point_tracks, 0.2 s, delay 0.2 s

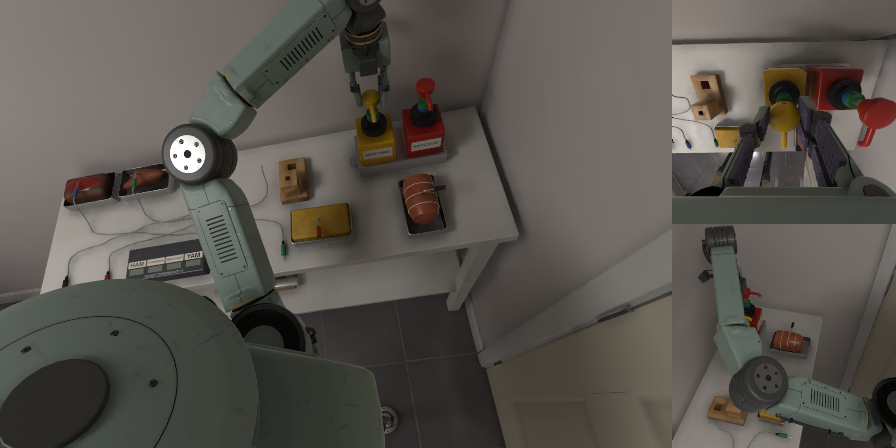R 71 -264 792, 16 40 90, 98 -14 -11, 35. Base. Camera 837, -16 -41 -90
0: (364.1, 47.0, 0.684)
1: (356.0, 96.9, 0.795)
2: (382.8, 92.1, 0.789)
base: (0.000, 0.000, 0.000)

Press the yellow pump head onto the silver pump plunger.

0: (364.7, 48.8, 0.691)
1: (358.4, 98.2, 0.801)
2: (380.5, 94.4, 0.797)
